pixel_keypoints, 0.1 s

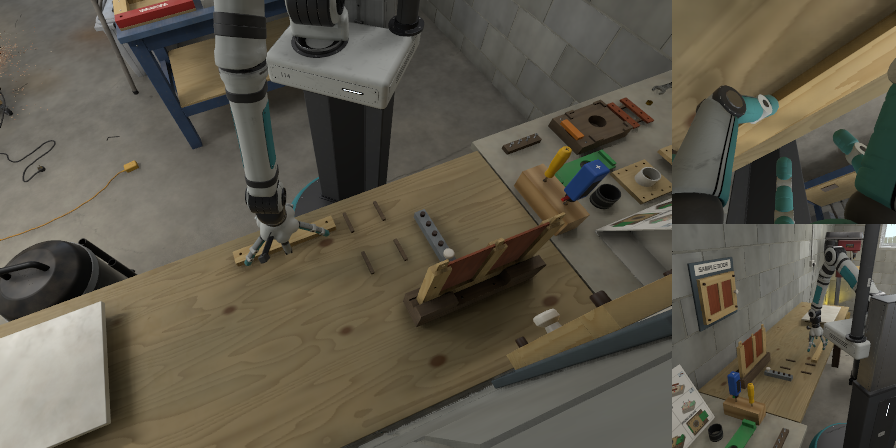R -144 38 977, 1 38 93, -37 -86 36, 80, tips 0 -22 146, 110 -36 130, 36 50 147, -36 49 147, -111 -36 130. Base. Camera 906, -7 -50 -86

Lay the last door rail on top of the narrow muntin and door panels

R440495503454546501442495504t500500500i501500499m500500500r500501500l500500500
